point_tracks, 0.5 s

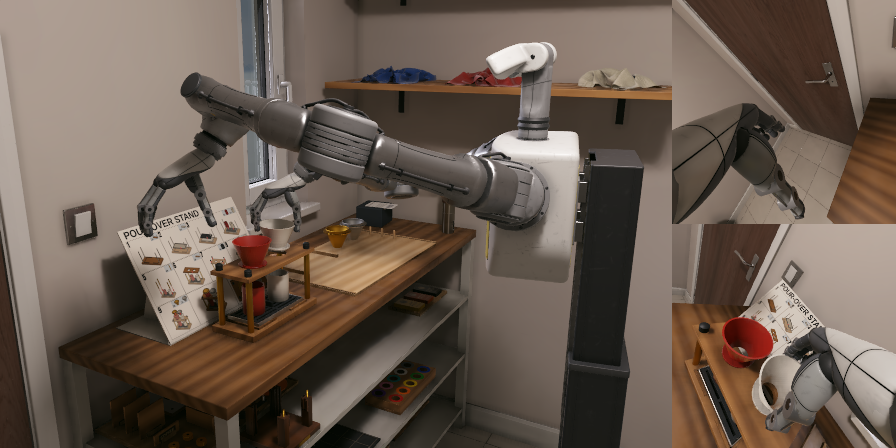R -153 6 1678, -6 96 28, -100 -7 1, 85, tips 10 0 134, 25 100 136, 7 102 135, -11 100 131. L -301 -1 1239, 1 96 28, 90 -13 41, 104, tips 9 10 133, 25 -112 135, 7 -113 135, -11 -113 131. Base. Camera 1564, -1 -96 -27
0: (277.8, 180.5, 1.644)
1: (296.1, 226.8, 1.677)
2: (256.1, 224.0, 1.679)
3: (0.010, 0.000, 0.134)
4: (0.025, 0.100, 0.136)
5: (0.007, 0.102, 0.135)
6: (-0.011, 0.100, 0.131)
10: (173.5, 160.9, 1.206)
11: (210.2, 218.5, 1.264)
12: (145.7, 226.8, 1.213)
13: (0.009, 0.010, 0.133)
14: (0.025, -0.112, 0.135)
15: (0.007, -0.113, 0.135)
16: (-0.011, -0.113, 0.131)
base: (0.000, 0.000, 0.000)

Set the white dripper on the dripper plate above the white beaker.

0: (276.3, 186.0, 1.647)
1: (293.5, 231.4, 1.680)
2: (259.3, 230.3, 1.682)
3: (0.006, 0.031, 0.133)
4: (0.023, 0.085, 0.137)
5: (0.007, 0.092, 0.135)
6: (-0.010, 0.095, 0.132)
10: (173.6, 160.8, 1.206)
11: (210.2, 218.4, 1.264)
12: (145.7, 226.6, 1.213)
